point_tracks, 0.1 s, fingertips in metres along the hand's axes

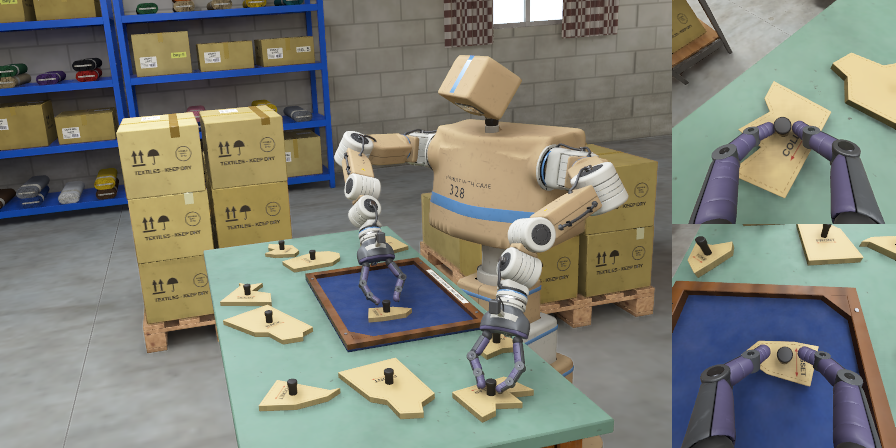R 120 176 1648, 20 88 -44, -97 12 -20, 31, tips 0 -24 146, 0 24 146. L 288 295 1276, -31 89 -35, -85 -9 53, 19, tips 0 18 146, 0 -18 147. Base. Camera 1508, -7 -96 -28
0: (373.9, 251.5, 1.701)
1: (395.5, 294.8, 1.653)
2: (374.9, 297.9, 1.643)
3 thumb: (0.000, -0.024, 0.146)
4 index: (0.000, 0.024, 0.146)
10: (504.9, 321.6, 1.317)
11: (480.2, 380.0, 1.286)
12: (500.6, 384.4, 1.265)
13 thumb: (0.000, 0.018, 0.146)
14 index: (0.000, -0.018, 0.147)
base: (0.000, 0.000, 0.000)

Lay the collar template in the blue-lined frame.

0: (373.6, 244.1, 1.695)
1: (395.3, 287.3, 1.647)
2: (374.6, 290.4, 1.637)
10: (505.0, 321.7, 1.317)
11: (485.1, 381.1, 1.281)
12: (495.5, 383.4, 1.270)
13 thumb: (0.000, 0.013, 0.146)
14 index: (0.000, -0.013, 0.147)
